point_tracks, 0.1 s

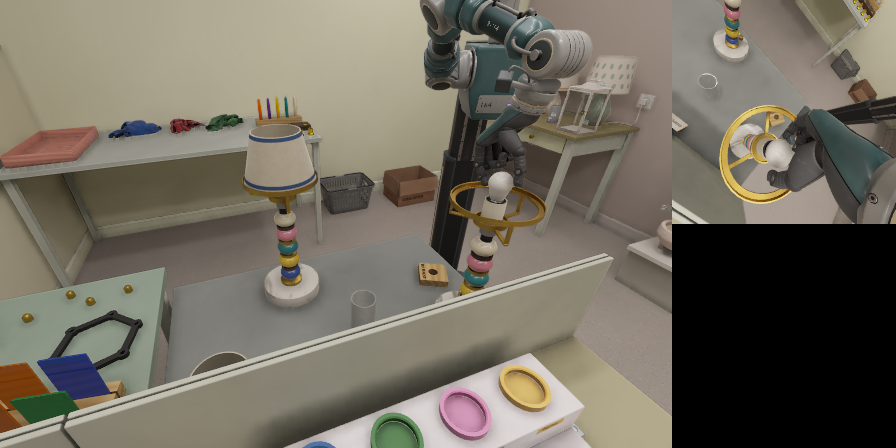R 324 -88 646, 19 96 22, -45 -11 88, 37, tips 15 11 124, 15 82 126, 6 44 74, -10 41 65, -21 40 59. Base. Camera 659, -1 -86 -52
0: (493.9, 115.9, 0.620)
1: (512.8, 178.3, 0.621)
2: (486.9, 178.7, 0.672)
3: (0.015, 0.011, 0.124)
4: (0.015, 0.082, 0.126)
5: (0.006, 0.044, 0.074)
6: (-0.010, 0.041, 0.065)
7: (-0.021, 0.040, 0.059)
base: (0.000, 0.000, 0.000)

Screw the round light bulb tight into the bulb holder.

0: (489.9, 117.3, 0.612)
1: (514.6, 177.5, 0.625)
2: (484.2, 180.0, 0.666)
4: (0.015, 0.083, 0.126)
6: (-0.010, 0.041, 0.066)
7: (-0.021, 0.040, 0.058)
